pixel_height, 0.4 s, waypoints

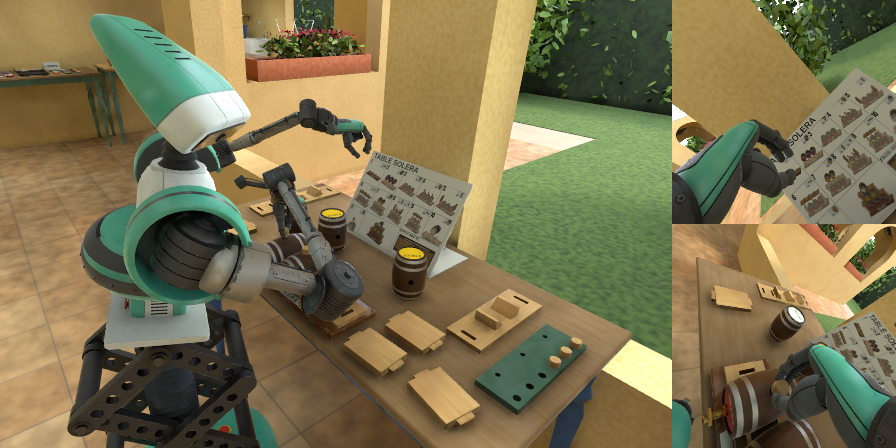R -136 556 1088, -1 100 0, 10 0 100, 16, tips 16 31 124, 24 62 125, 6 63 125, -10 43 56, -22 42 51. L 87 395 1313, 35 90 27, -83 43 -36, 16, tips 15 -31 124, 24 -62 125, 6 -62 125, -10 -40 66, -21 -39 60. Base. Camera 712, 1 44 90, 100 -2 0

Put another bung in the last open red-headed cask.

R283230150500500500486t501512497i499494498m500495498r500500500l501499501 L361151317499501500499t500500500i499500500m500500500r500500500l500500500 B500500500
